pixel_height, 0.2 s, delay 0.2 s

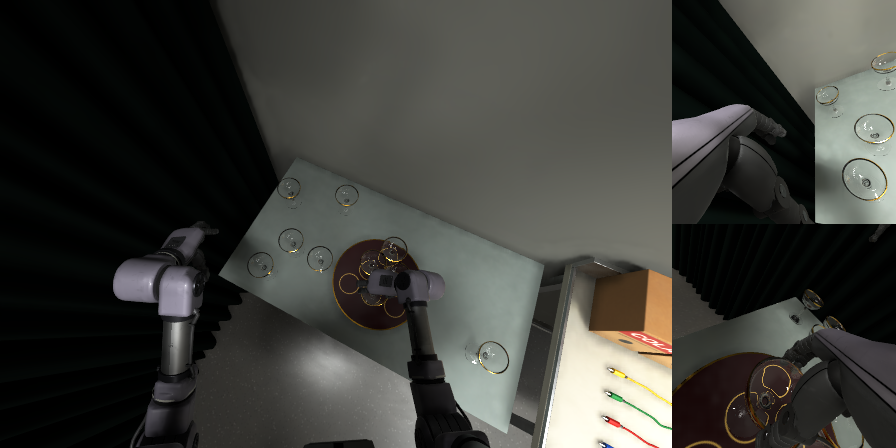R 130 897 110, -1 100 0, -98 -1 21, 82, tips 15 0 125, 25 96 126, 5 96 125, -12 43 56, -28 41 51. L -333 673 185, 0 100 0, 5 0 -100, 96, tips 15 12 123, 26 -105 124, 5 -106 125, -11 -40 66, -27 -37 60. Base. Head -3 69. Camera 1011, 0 93 36, 100 0 0

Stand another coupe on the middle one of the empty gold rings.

R374291114500498499501t500499500i500501500m500501500r500500500l500500500 L208251338t500500500m500500500r500500500l500500500 E500500
